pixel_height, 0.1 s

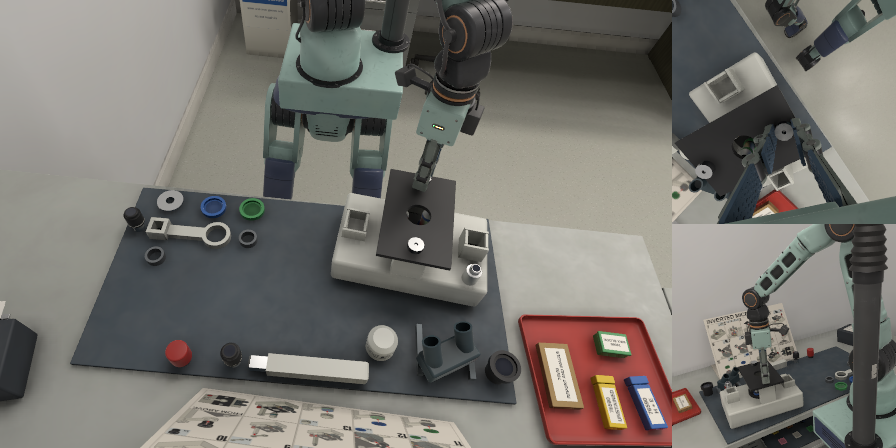R 192 583 509, 0 100 0, 42 0 91, 25. Base. Camera 767, 4 83 56, 100 -5 0

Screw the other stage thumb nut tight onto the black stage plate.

R424173184500512500492
